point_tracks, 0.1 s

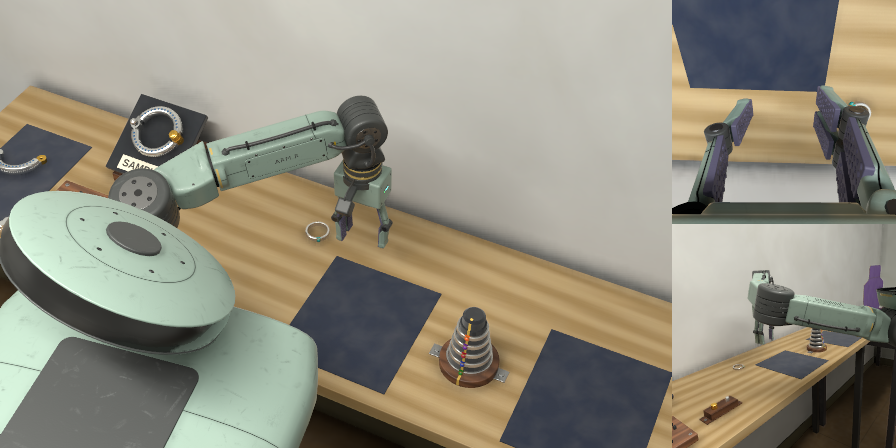R 48 14 1828, 3 70 72, -90 -29 32, 61. Base. Camera 2246, -2 -70 -72
0: (361.9, 181.0, 1.742)
1: (383.9, 237.8, 1.815)
2: (341.6, 224.2, 1.841)
base: (0.000, 0.000, 0.000)

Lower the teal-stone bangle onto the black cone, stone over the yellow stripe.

0: (342.9, 173.1, 1.780)
1: (365.5, 228.5, 1.854)
2: (323.8, 216.2, 1.878)
